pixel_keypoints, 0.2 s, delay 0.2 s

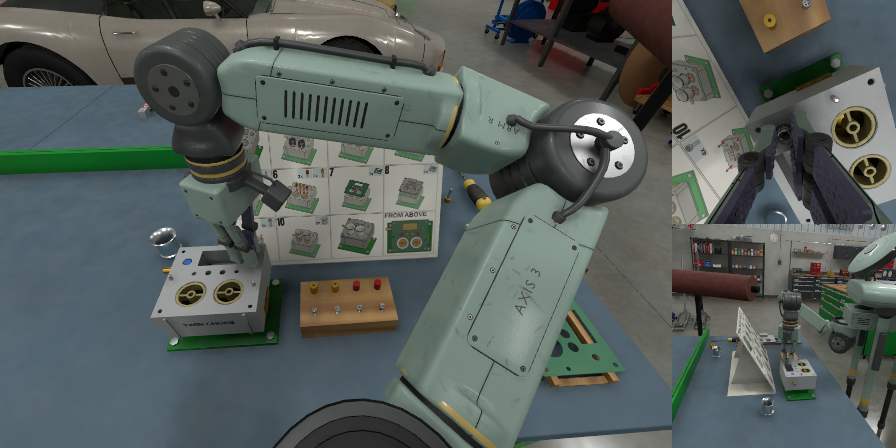R -134 39 441, 0 71 70, -36 65 -66, 12. Base. Head 13 45. Camera 1317, 0 -71 -70

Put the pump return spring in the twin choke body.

R390443502419523510403553492 B500500500
